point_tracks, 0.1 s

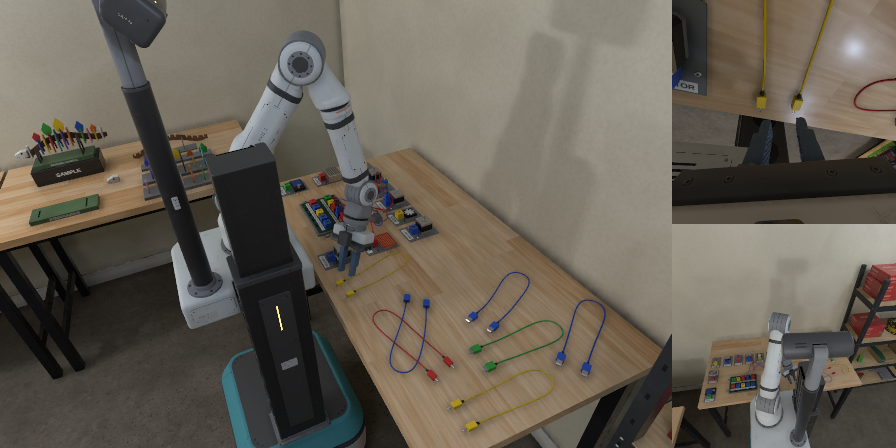R 31 126 1236, -16 95 26, 74 29 -61, 28. Base. Camera 910, -7 -80 -60
0: (353.4, 227.4, 1.205)
1: (339.6, 265.2, 1.251)
2: (352.5, 271.3, 1.222)
base: (0.000, 0.000, 0.000)

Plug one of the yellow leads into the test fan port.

0: (351.0, 232.3, 1.208)
1: (332.3, 266.4, 1.261)
2: (342.5, 275.0, 1.228)
